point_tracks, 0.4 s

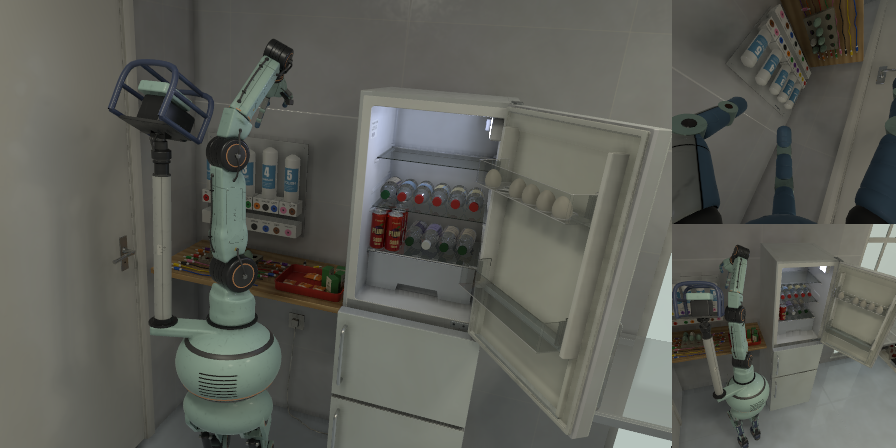R -236 -423 1758, -23 40 89, -96 8 -28, 101, tips 0 -54 146, 97 56 127, -7 4 147. Base. Camera 925, 7 -95 -31
0: (272.4, 81.4, 1.651)
1: (285.2, 103.4, 1.775)
2: (251.3, 103.7, 1.741)
3: (0.000, -0.054, 0.146)
4: (0.097, 0.056, 0.127)
5: (-0.007, 0.004, 0.147)
base: (0.000, 0.000, 0.000)

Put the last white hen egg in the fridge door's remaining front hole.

0: (272.7, 81.3, 1.649)
1: (285.5, 103.3, 1.772)
2: (251.5, 103.6, 1.738)
4: (0.098, 0.056, 0.126)
base: (0.030, 0.027, 0.041)
